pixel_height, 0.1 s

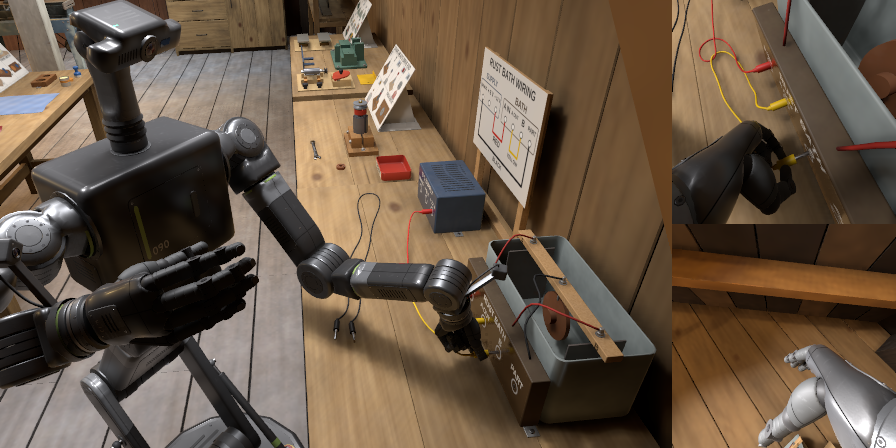R -138 317 436, 76 -9 64, 55 -43 -71, 96, tips 15 -12 123, 21 106 124, 4 106 125, -13 107 122, -28 104 102. L 264 795 708, 40 81 -43, 9 -50 -86, 2, tips 19 -34 106, 18 -57 109, 7 -46 62, -10 -43 55, -22 -42 50. Base. Camera 840, -2 55 84, 100 3 0

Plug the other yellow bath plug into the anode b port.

R215252522 L481358046500498500498t502491496i502509495m500500500r500501501l500500500 B500500500
